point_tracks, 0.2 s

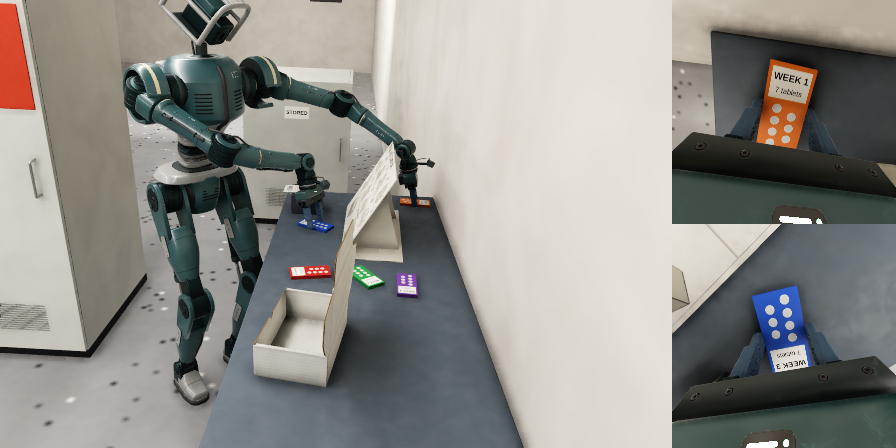R -70 -8 1839, 18 95 26, -50 32 -81, 55. L 305 -90 2074, 21 91 36, -15 39 -91, 55. Base. Camera 753, 4 -92 -40
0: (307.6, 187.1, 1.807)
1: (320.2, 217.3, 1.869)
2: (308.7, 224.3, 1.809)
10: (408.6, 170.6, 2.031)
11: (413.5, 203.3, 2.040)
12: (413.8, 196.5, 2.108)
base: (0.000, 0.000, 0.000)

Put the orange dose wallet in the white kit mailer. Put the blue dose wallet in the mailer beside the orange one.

0: (304.3, 172.6, 1.793)
1: (316.2, 204.0, 1.850)
2: (306.3, 209.6, 1.799)
10: (406.3, 157.2, 2.012)
11: (411.3, 189.7, 2.025)
12: (411.5, 184.3, 2.083)
